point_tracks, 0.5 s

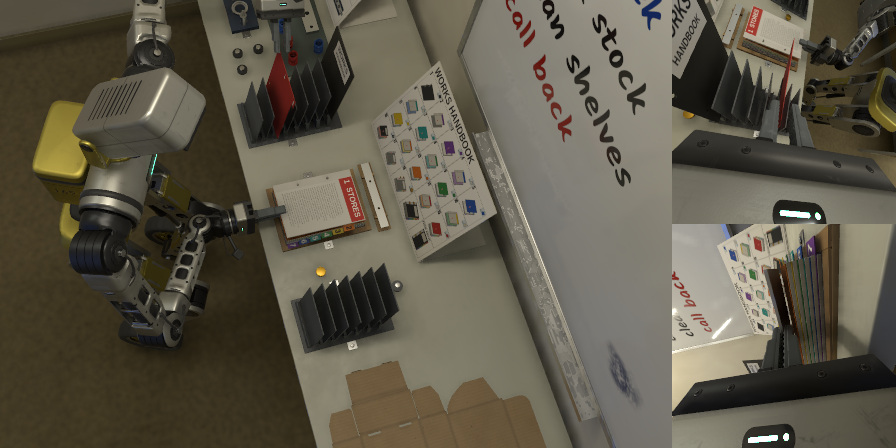R -141 -33 1985, 95 -22 20, -11 36 93, 3. L -135 -440 1927, 1 92 38, -93 16 -34, 15. Base. Camera 1916, 6 -34 -94
0: (234.1, 220.4, 1.961)
1: (280.1, 208.3, 1.974)
2: (279.7, 211.7, 1.995)
10: (278.8, -3.4, 1.881)
11: (274.2, 47.0, 1.921)
12: (287.5, 45.9, 1.933)
base: (0.000, 0.000, 0.000)

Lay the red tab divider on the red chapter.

0: (234.1, 220.4, 1.961)
1: (280.1, 208.5, 1.975)
2: (279.8, 211.4, 1.994)
10: (276.2, 7.2, 1.914)
11: (271.7, 56.5, 1.954)
12: (284.8, 55.4, 1.966)
